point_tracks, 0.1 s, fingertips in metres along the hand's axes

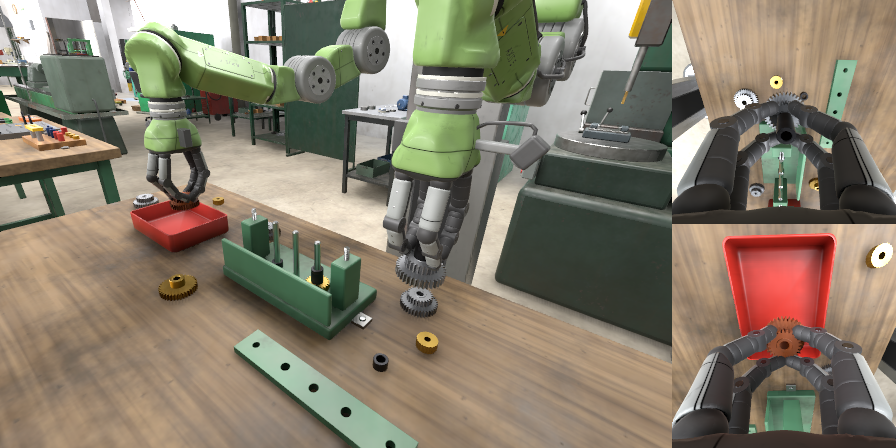R -307 -60 666, -3 90 43, 61 -33 72, 15, tips 19 -14 146, 18 17 146, -18 7 144, -18 -5 143. L 98 27 373, -3 90 44, -62 32 -72, 9, tips 20 11 146, 18 -14 146, -18 -5 143, -18 7 144. Base. Camera 1176, 3 -90 -44
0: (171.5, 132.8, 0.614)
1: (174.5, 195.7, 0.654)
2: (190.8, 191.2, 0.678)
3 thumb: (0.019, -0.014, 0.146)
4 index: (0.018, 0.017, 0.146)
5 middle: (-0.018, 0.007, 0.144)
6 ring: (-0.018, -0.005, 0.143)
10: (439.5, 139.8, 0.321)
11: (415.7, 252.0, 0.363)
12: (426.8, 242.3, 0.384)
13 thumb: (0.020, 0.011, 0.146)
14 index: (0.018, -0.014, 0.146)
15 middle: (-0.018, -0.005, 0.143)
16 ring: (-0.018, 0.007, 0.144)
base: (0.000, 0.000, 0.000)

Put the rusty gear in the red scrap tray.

0: (171.5, 132.4, 0.613)
1: (178.1, 194.4, 0.658)
2: (187.4, 191.8, 0.673)
3 thumb: (0.017, 0.010, 0.132)
4 index: (0.020, -0.018, 0.125)
5 middle: (-0.015, -0.012, 0.134)
6 ring: (-0.015, 0.012, 0.134)
10: (439.4, 138.7, 0.320)
11: (417.5, 249.6, 0.365)
12: (425.1, 242.9, 0.380)
13 thumb: (0.019, 0.003, 0.142)
14 index: (0.018, 0.002, 0.139)
15 middle: (-0.018, 0.002, 0.140)
16 ring: (-0.018, -0.002, 0.140)
